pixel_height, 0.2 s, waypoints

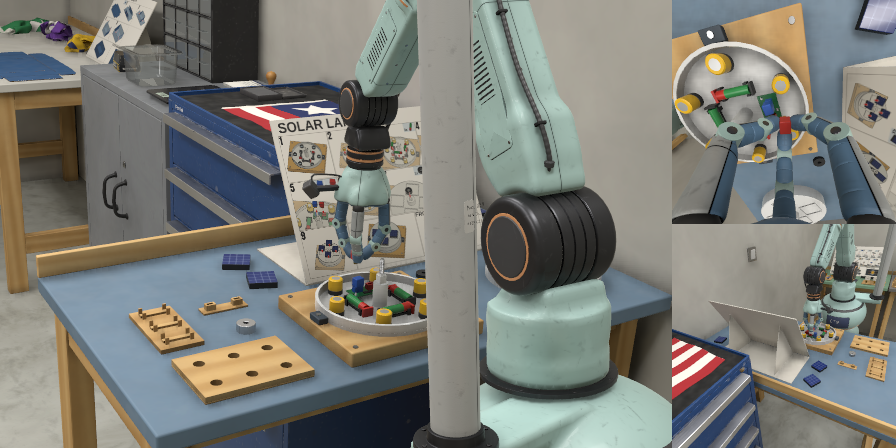R 63 557 1414, 0 100 -1, 18 1 98, 9, tips 0 -13 146, 13 8 146, -8 5 145. Base. Camera 655, 1 34 94, 100 -4 0

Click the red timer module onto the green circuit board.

R372263081500499500491t500504498i491495495m505499498 B500500500
